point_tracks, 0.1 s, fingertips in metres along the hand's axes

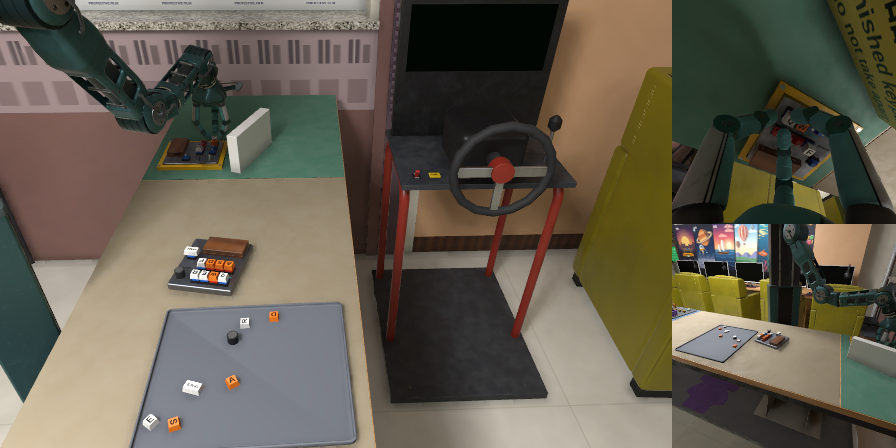R -356 -271 1471, -1 81 58, 4 58 -81, 20, tips 0 -18 152, 16 9 153, -16 9 152. Base. Camera 1495, 1 -81 -58
0: (207.7, 91.1, 1.400)
1: (214.4, 127.7, 1.487)
2: (212.3, 133.6, 1.454)
3 thumb: (0.000, -0.018, 0.152)
4 index: (0.016, 0.009, 0.153)
5 middle: (-0.016, 0.009, 0.152)
base: (0.000, 0.000, 0.000)

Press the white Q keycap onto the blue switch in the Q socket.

0: (207.5, 89.5, 1.398)
1: (214.2, 126.3, 1.484)
2: (212.1, 132.1, 1.452)
